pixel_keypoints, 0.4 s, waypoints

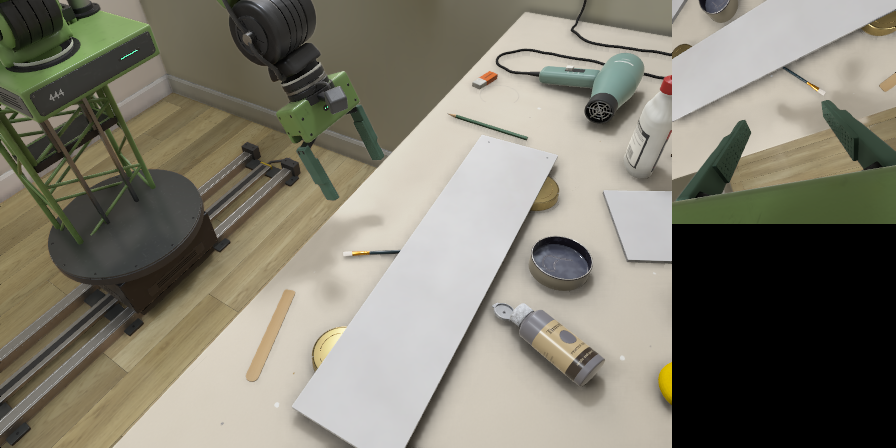R 27 -80 767, 46 78 42, -67 62 -42, 97. Camera 603, -9 -69 -72

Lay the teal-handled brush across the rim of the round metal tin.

R470366488524441479503485486
